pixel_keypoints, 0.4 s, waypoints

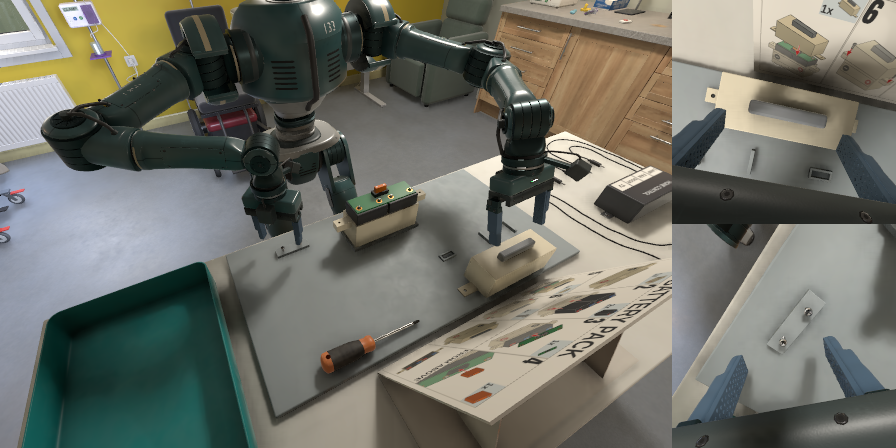R -126 26 693, 3 72 69, 97 14 -19, 76. L 360 8 608, 19 87 45, -89 34 -29, 110. Base. Camera 571, -3 -71 -70

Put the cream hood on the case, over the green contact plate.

R434455503424512503464521502 L683421501655524501702490501 B500500500
